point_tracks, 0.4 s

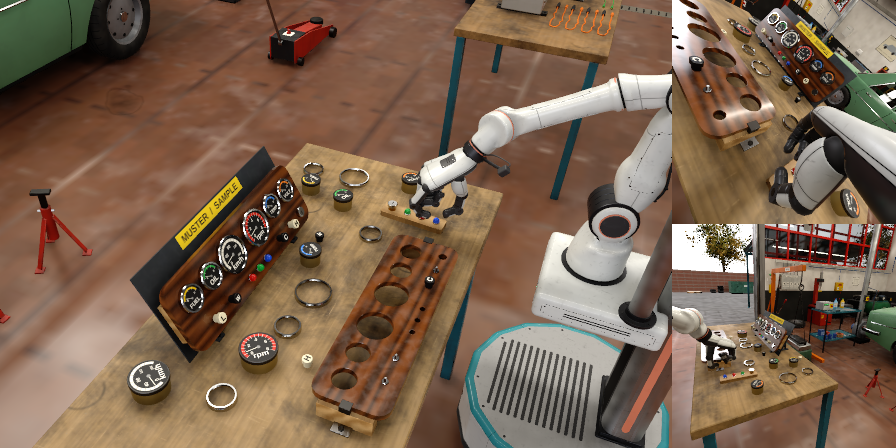R 265 -18 1719, -2 78 62, -99 4 -9, 15, tips 24 41 155, 24 93 157, 9 61 105, -14 57 94, -30 55 84. Base. Camera 1114, 3 -78 -62
0: (440.8, 178.9, 1.644)
1: (441.5, 216.0, 1.720)
2: (428.6, 216.6, 1.717)
3: (0.024, 0.041, 0.155)
4: (0.024, 0.093, 0.157)
5: (0.009, 0.061, 0.105)
6: (-0.014, 0.057, 0.094)
7: (-0.030, 0.055, 0.084)
base: (0.000, 0.000, 0.000)

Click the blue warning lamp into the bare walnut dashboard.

0: (441.3, 173.0, 1.674)
1: (441.6, 208.9, 1.753)
2: (429.5, 210.6, 1.746)
3: (0.024, 0.040, 0.154)
4: (0.024, 0.092, 0.157)
5: (0.009, 0.062, 0.105)
